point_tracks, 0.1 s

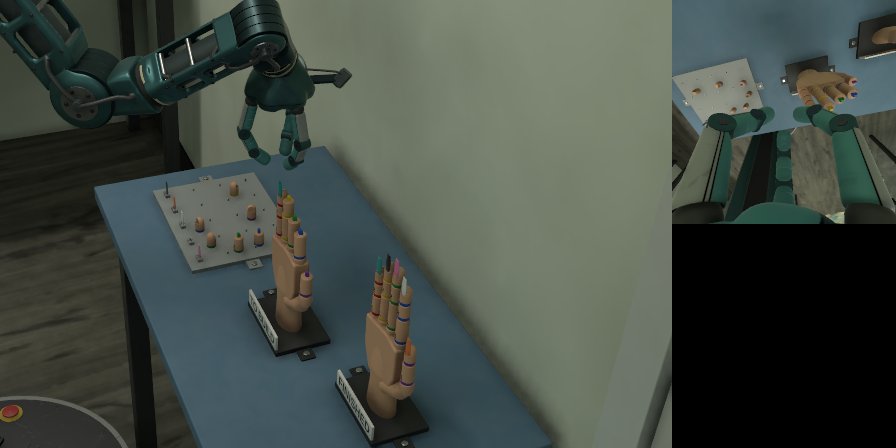R -83 -103 1550, -3 82 57, -33 53 -78, 27, tips 0 -22 152, 19 11 152, -19 11 152. Base. Camera 1088, 5 -81 -58
0: (278.7, 80.3, 1.481)
1: (284.5, 145.7, 1.568)
2: (272.7, 160.8, 1.532)
3: (0.000, -0.022, 0.152)
4: (0.019, 0.011, 0.152)
5: (-0.019, 0.011, 0.152)
base: (0.000, 0.000, 0.000)

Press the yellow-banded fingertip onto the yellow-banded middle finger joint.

0: (267.4, 70.9, 1.535)
1: (272.7, 133.9, 1.623)
2: (263.0, 149.0, 1.586)
5: (-0.019, 0.010, 0.151)
